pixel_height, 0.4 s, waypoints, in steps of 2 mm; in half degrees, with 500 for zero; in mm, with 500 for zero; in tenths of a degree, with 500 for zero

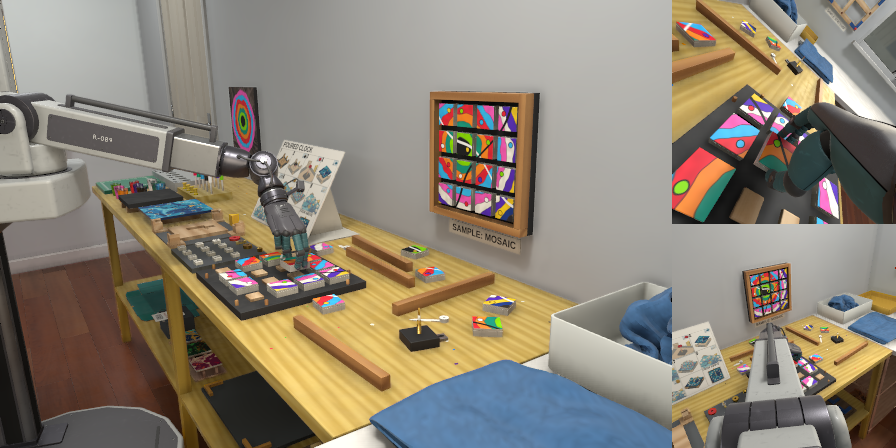R -112 427 1264, 1 100 1, 49 1 -87, 46, tips 15 15 122, 24 75 123, 6 76 123, -8 29 65, -17 31 57. Base. Camera 1289, -1 26 96, 100 4 0

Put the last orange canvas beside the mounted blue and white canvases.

R295264425501501498485t503525493i499487498m499487496r500500499l501500501 B500500500
